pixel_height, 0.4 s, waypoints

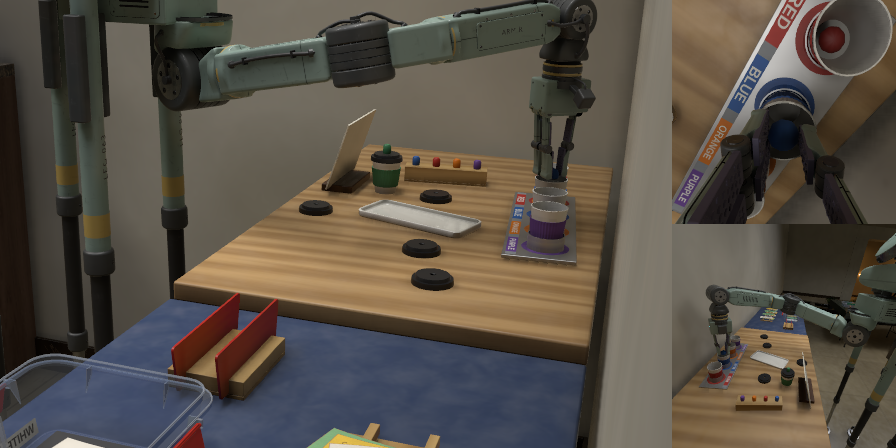R 375 349 1457, 0 100 0, 95 0 31, 23. Base. Camera 445, 1 30 95, 100 -3 0

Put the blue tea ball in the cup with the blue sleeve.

R551166093500501500511 B500500500
